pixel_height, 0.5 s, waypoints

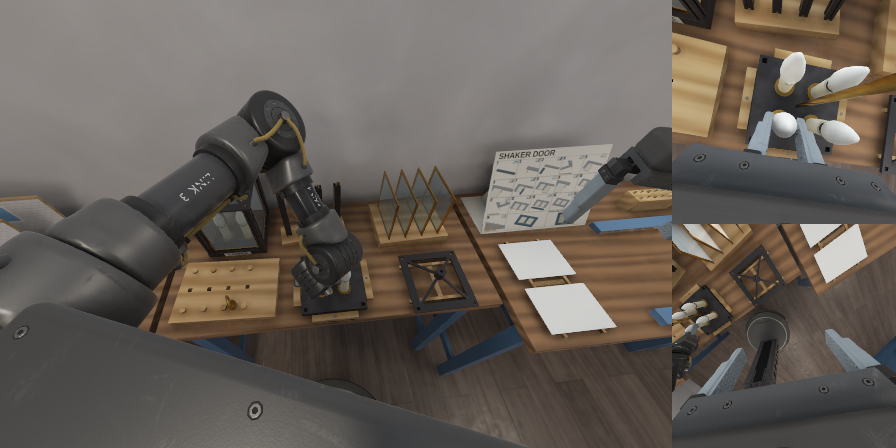R 392 267 215, 0 100 0, 97 0 -25, 110. L -46 641 315, -2 90 43, 100 -1 6, 30. Base. Head 14 52. Camera 773, 0 79 62, 100 0 0

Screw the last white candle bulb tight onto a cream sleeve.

R621219506500500500500 L318276131499581501495 B500500500
